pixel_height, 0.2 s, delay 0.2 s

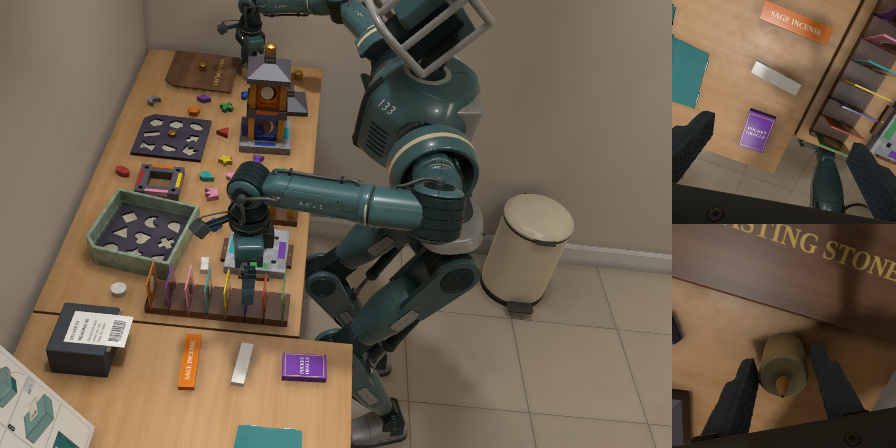R -135 1186 1987, -1 100 -1, -47 1 88, 44. L -51 966 908, 0 100 0, -15 0 99, 110. Base. Camera 1223, 8 67 74, 99 -12 0

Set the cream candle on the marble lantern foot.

R247066041500500500486 L245273258 B500500500
